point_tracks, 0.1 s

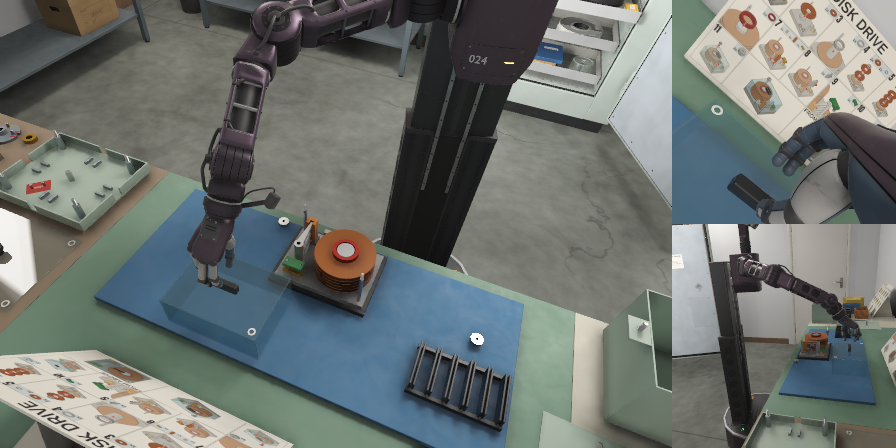R -208 87 782, -5 67 74, -38 68 -63, 30, tips 13 18 104, 20 61 105, 5 61 105, -8 34 56, -18 32 50. Base. Camera 799, 5 -67 -74
0: (210.3, 227.7, 0.693)
1: (228.6, 260.9, 0.798)
2: (213.5, 281.4, 0.767)
3: (0.013, 0.018, 0.104)
4: (0.020, 0.061, 0.105)
5: (0.005, 0.061, 0.105)
6: (-0.008, 0.034, 0.056)
7: (-0.018, 0.032, 0.050)
base: (0.000, 0.000, 0.000)

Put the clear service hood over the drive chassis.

0: (212.5, 236.1, 0.709)
1: (230.3, 267.5, 0.814)
2: (215.5, 287.9, 0.782)
4: (0.020, 0.060, 0.105)
5: (0.005, 0.060, 0.105)
6: (-0.008, 0.034, 0.055)
7: (-0.018, 0.033, 0.050)
